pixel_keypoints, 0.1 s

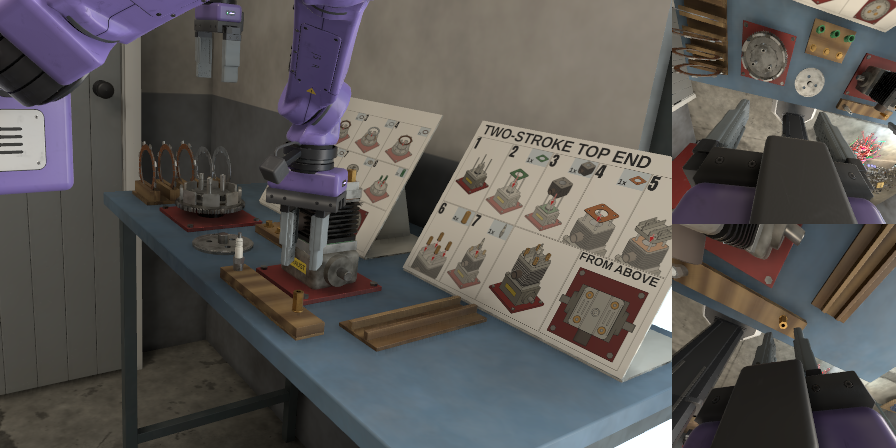R -45 44 824, -9 96 27, 96 15 -23, 28. L -224 -282 1150, -8 96 28, 61 27 -75, 94. Base. Camera 371, 8 -96 -28

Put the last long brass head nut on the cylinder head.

R470441506447566506481574509 L382173500 B500500500
